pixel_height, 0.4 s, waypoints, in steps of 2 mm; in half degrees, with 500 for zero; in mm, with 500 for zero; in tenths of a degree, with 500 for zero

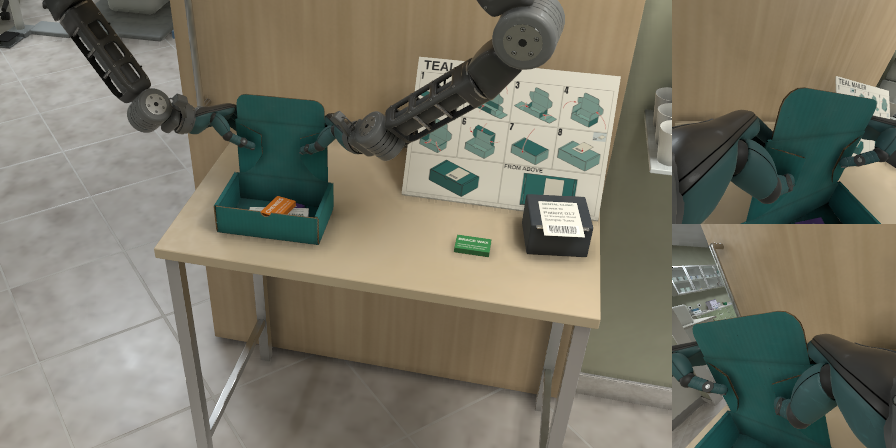R -73 858 1445, -76 64 14, 7 -13 99, 6, tips 15 40 121, 20 62 124, 4 59 124, -12 59 122. L -184 860 1472, 74 62 -25, -40 11 -91, 5, tips 15 -39 122, 21 -60 125, 4 -58 124, -13 -57 121. Base. Camera 1807, -1 59 81, 100 1 0

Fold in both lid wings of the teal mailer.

R303148475500501500505t500498500i500502500m500504500r500503500 L250142474501502500505t500503500i500497500m500496500r500496500 B500500500
